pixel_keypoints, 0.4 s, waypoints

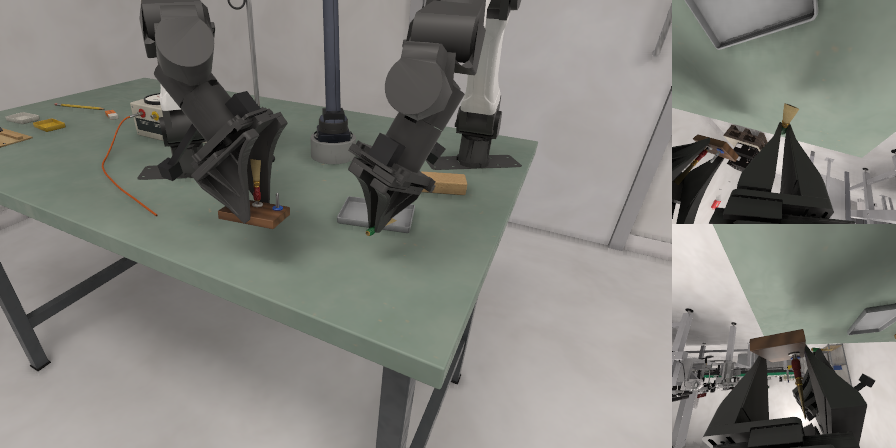R -110 -23 564, 61 78 12, 33 -39 86, 49. L 58 -1 586, -46 84 30, 70 55 -46, 8. Camera 363, 1 -86 -51

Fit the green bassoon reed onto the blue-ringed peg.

R357363501404486508426462492 L586379483543498507529483494
